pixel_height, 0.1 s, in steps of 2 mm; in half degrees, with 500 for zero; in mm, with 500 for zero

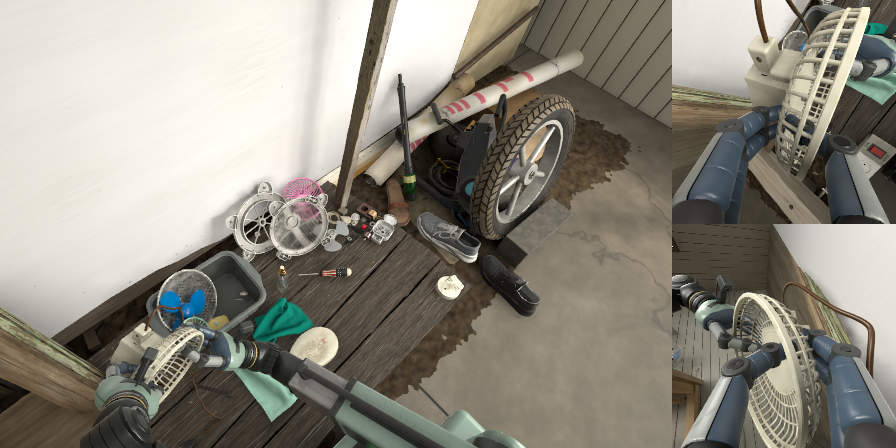R -235 824 265, -64 -75 -14, -48 26 84, 0, tips 0 6 138, 12 18 149, -12 17 149. L -288 774 190, -30 81 50, 86 46 -21, 0, tips 0 8 144, 12 -5 145, -12 -6 146. Camera 1340, 7 82 56, 100 -8 0

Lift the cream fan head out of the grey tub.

R177347258492497506500t500520486i500466482m500466483 L136374285492497504500t500469478i500525486m500528482
